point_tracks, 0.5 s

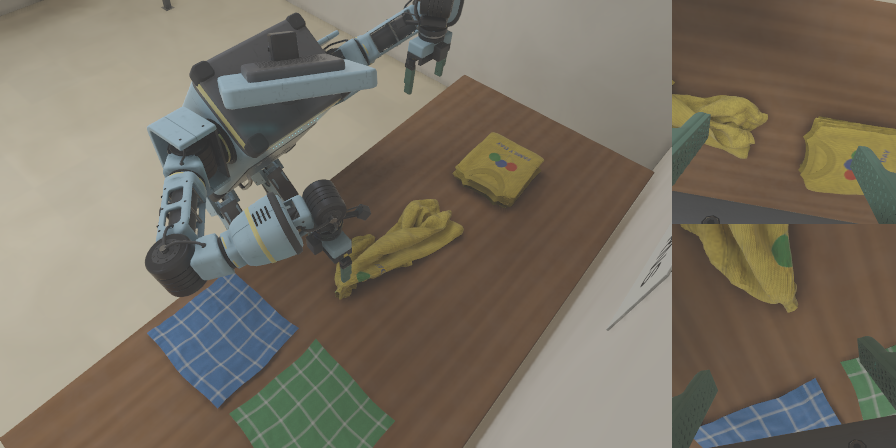R -14 79 1117, 4 57 82, 59 65 -48, 110. L 228 -375 1271, -1 64 77, 73 -52 44, 110. Base. Camera 1903, 4 -61 -79
0: (325.9, 228.0, 1.018)
1: (312.6, 238.5, 1.148)
2: (346.0, 277.5, 1.086)
10: (430.3, 35.6, 1.179)
11: (438.9, 69.3, 1.300)
12: (406.1, 88.7, 1.243)
base: (0.000, 0.000, 0.000)

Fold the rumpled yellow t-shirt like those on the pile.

0: (327.9, 225.3, 1.036)
1: (323.1, 235.9, 1.166)
2: (337.8, 276.2, 1.101)
